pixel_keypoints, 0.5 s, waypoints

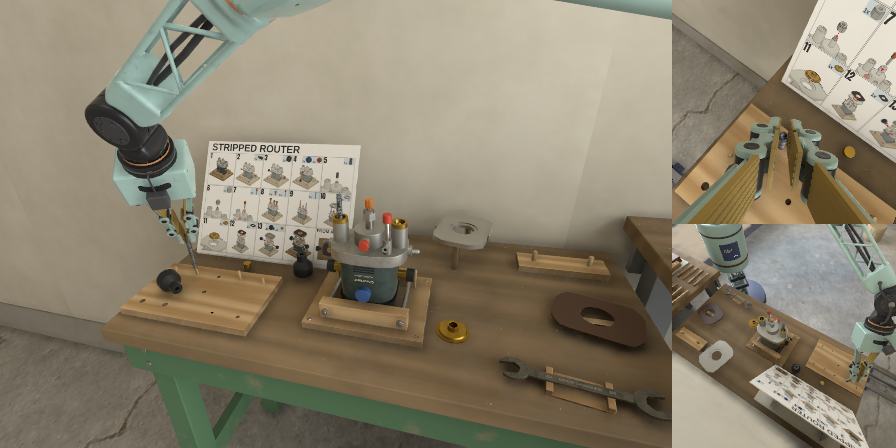R -336 18 859, -7 55 83, 97 -14 18, 9. Base. Camera 1276, -6 -89 -45

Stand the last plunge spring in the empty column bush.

R349322352365397372375397364 B500500500
